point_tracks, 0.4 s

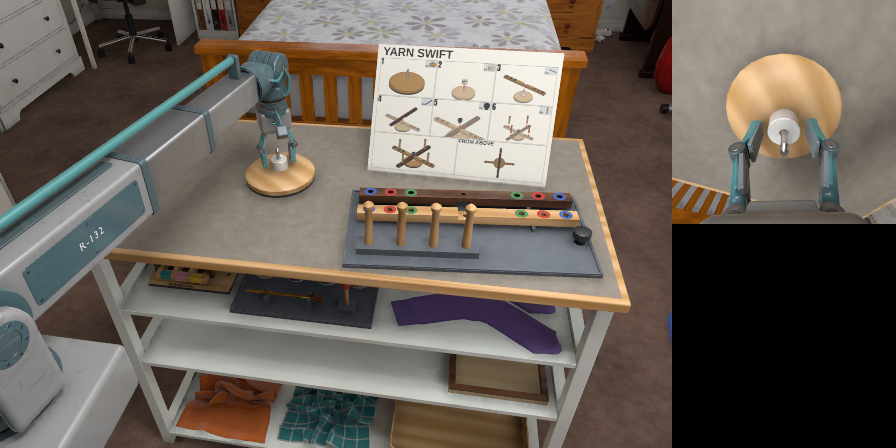R -138 -157 1360, 4 78 62, -94 23 -23, 55. Base. Camera 778, -4 -78 -62
0: (272.2, 112.4, 1.286)
1: (292.6, 154.3, 1.369)
2: (262.4, 160.8, 1.352)
base: (0.000, 0.000, 0.000)

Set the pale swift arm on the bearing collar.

0: (272.9, 108.3, 1.275)
1: (293.2, 150.6, 1.360)
2: (263.2, 157.6, 1.340)
